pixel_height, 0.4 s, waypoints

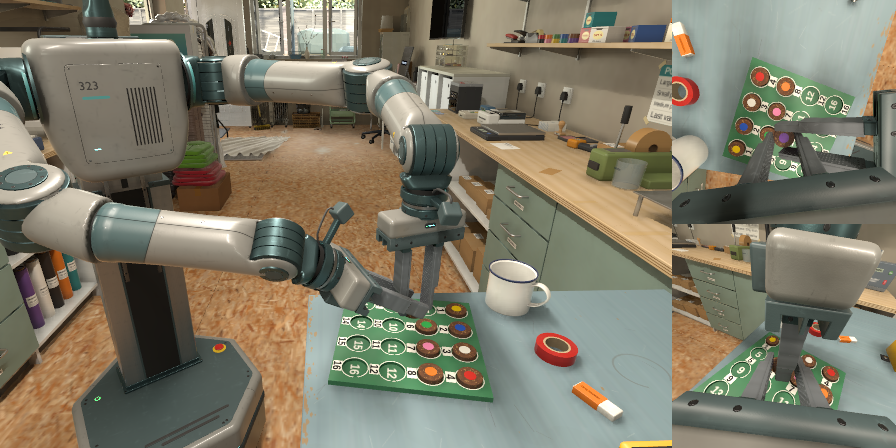R 126 392 579, 80 53 30, 35 0 -94, 37. L 129 395 579, 0 100 0, -94 0 -35, 37. Camera 473, 0 40 92, 100 0 0

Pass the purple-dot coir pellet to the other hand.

R411301081500500500495 L413303078499500500527
